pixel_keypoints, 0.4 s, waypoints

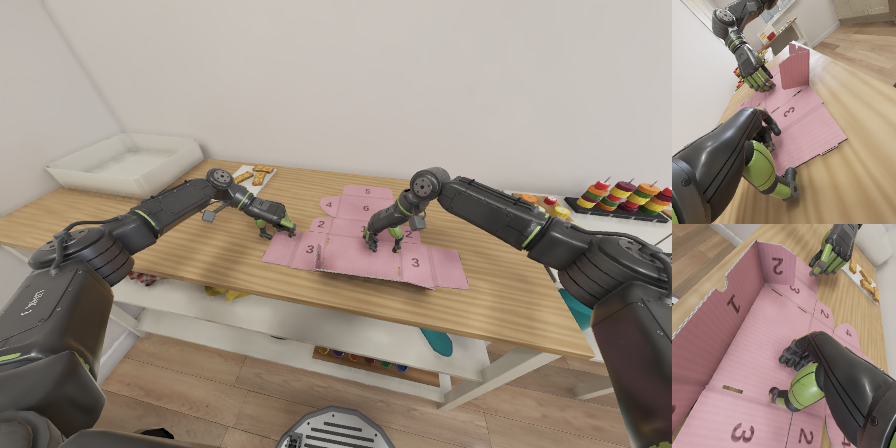R 135 66 623, 19 76 62, -93 -6 36, 41, tips 15 19 124, 21 74 125, 4 76 125, -12 76 122, -28 78 109. L -162 42 667, 24 74 63, -96 8 27, 36, tips 15 -11 110, 15 -80 110, 6 -44 74, -10 -40 66, -21 -39 59. Base. Head 8 43. Camera 495, 0 -73 -68

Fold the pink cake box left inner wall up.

R543493522560543512534539521t500500500i501525500m500502501r500500500l500500500 L429459466442510466455509472t500492497i500500500m500500500r500500500l500500500 B500500500 E500500
